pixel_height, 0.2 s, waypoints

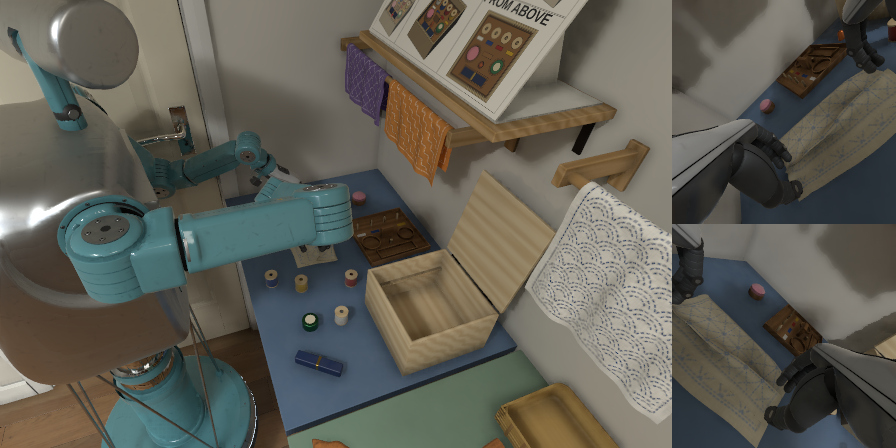R -52 760 761, -7 100 -3, 94 8 34, 32, tips 15 24 124, 21 70 125, 4 71 125. L -135 761 944, -7 100 -2, -93 -8 -35, 29, tips 15 -26 124, 21 -70 125, 4 -71 125. Base. Camera 807, 1 67 75, 100 -2 0

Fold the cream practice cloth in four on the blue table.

R308245049499500502496t500501500i500498500m500498499 L286203047500500501499t500499500i500502500m500502500 B500500500
